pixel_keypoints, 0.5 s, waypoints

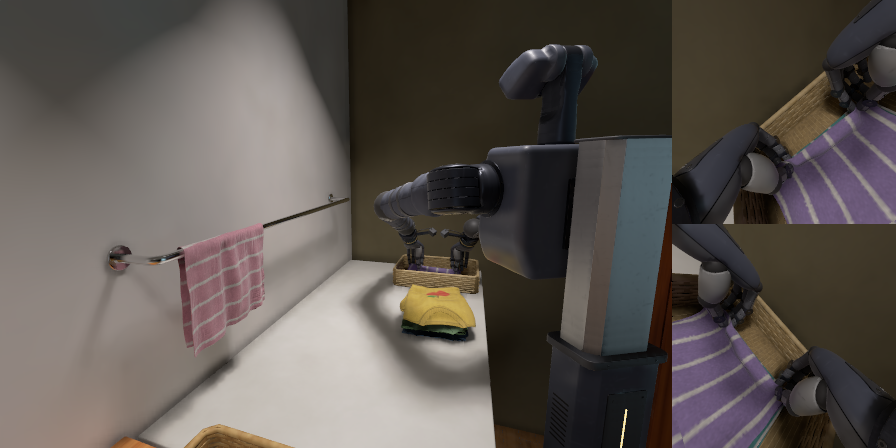R 497 187 1409, -2 98 19, 2 -19 98, 0, tips 17 46 122, 22 58 126, 4 54 124, -13 52 121, -27 54 110. L 357 182 1464, 8 98 15, -49 17 -86, 0, tips 17 -44 122, 21 -59 126, 3 -58 125, -13 -53 122, -28 -54 110. Base. Camera 492, -3 -98 -18

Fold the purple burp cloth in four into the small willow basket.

R620526505619569506617566506t500513494i498488495m500498499r500500500l500501500 L580523505581563505582561505t500487495i499513495m501503498r500499500l500500500 B500500500
